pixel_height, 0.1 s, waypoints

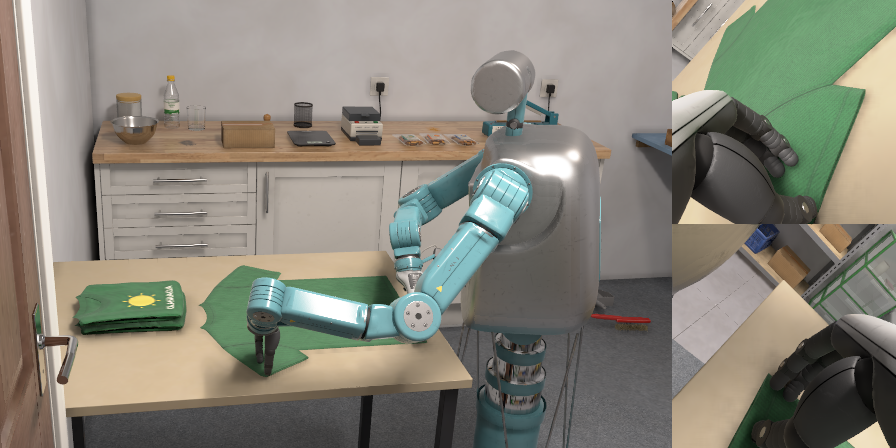R 228 840 1577, 0 100 0, 20 0 -98, 30, tips 15 24 124, 21 69 125, 4 69 125. L -104 840 1409, 0 100 0, 20 0 -98, 30, tips 15 -24 124, 21 -69 125, 4 -69 125. Base. Camera 856, 2 35 94, 100 -5 0

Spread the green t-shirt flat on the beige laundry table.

R417330014500501500489t500506500i500495500m500495500 L266363013500499500491t500495500i500504500m500504500 B500500500
